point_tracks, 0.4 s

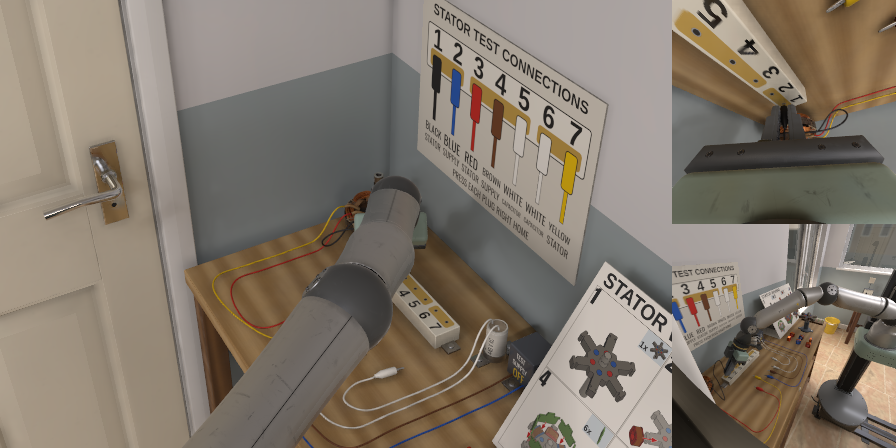R 85 44 1573, 0 33 94, -100 2 0, 10. Camera 1859, -2 -80 -60
0: (390.1, 225.3, 1.459)
1: (395.4, 249.1, 1.573)
2: (377.2, 249.5, 1.572)

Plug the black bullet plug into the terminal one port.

0: (389.8, 231.6, 1.468)
1: (392.1, 255.0, 1.581)
2: (380.1, 255.3, 1.581)
